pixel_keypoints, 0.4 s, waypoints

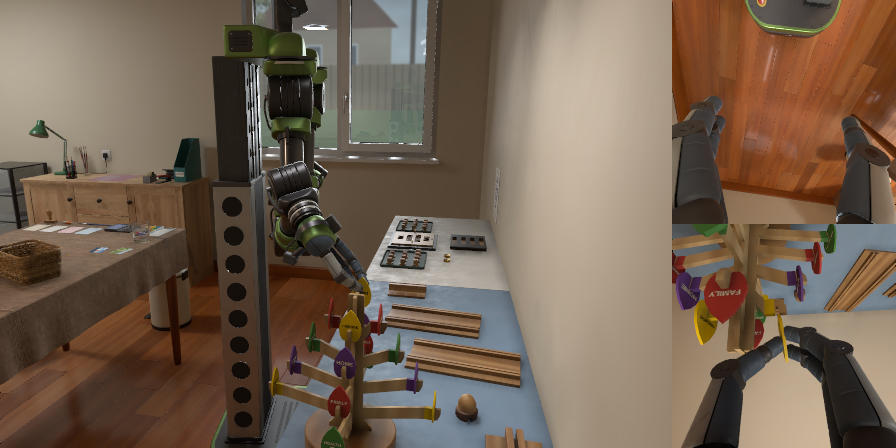R 39 112 929, 62 78 8, 16 -23 96, 0, tips 0 -7 143, 12 6 146, -12 6 146. L -153 10 2112, 0 97 24, -100 -1 5, 126, tips 0 75 145, 12 -74 147, -12 -74 147. Base. Camera 1404, 0 -97 -24

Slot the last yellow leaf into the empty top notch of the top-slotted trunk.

R479524499518602501520595500t500527483i500474484m500475485 L462460500 B500500500
